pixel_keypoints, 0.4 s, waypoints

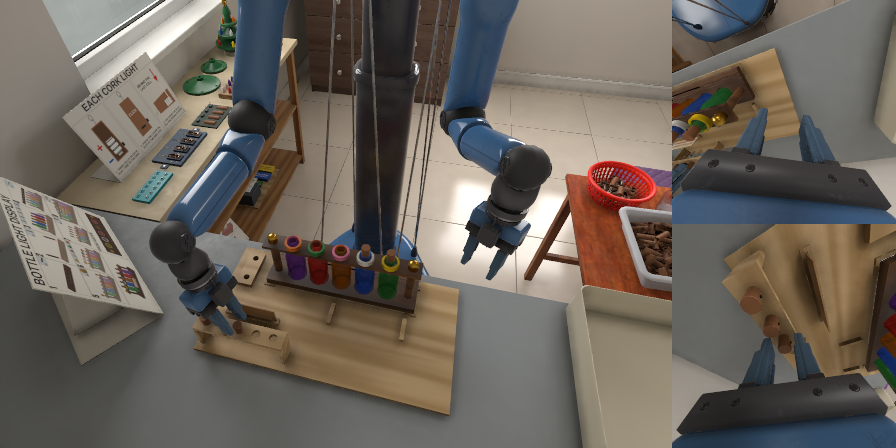R -212 200 834, 32 75 58, 50 -65 57, 30. L 286 80 807, -11 77 62, 72 50 -48, 46. Base. Camera 855, -3 -67 -74

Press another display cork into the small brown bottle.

R370591509396654519402642498 L664488500 B500500500
